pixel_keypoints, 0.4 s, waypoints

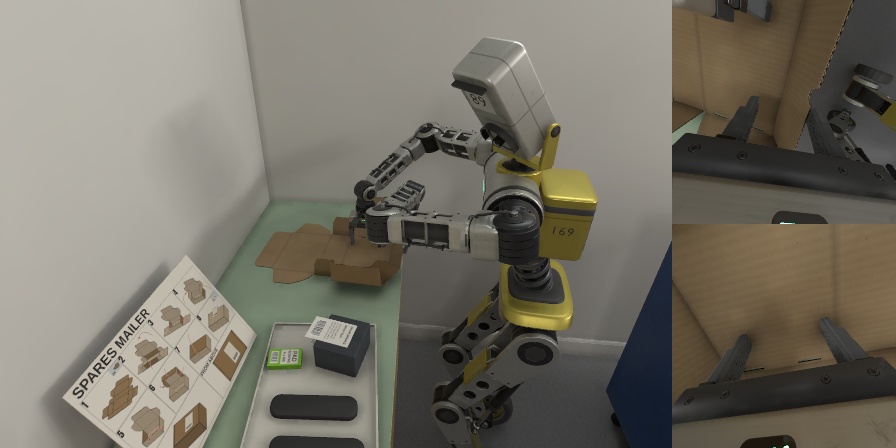R 109 67 1513, 5 85 52, -97 -8 22, 88. L 195 73 1376, -18 81 56, 96 28 -9, 61. Base. Camera 1641, -5 -85 -52

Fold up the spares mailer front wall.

R530485503546530502513526503 L549481507555530504534523506 B500500500
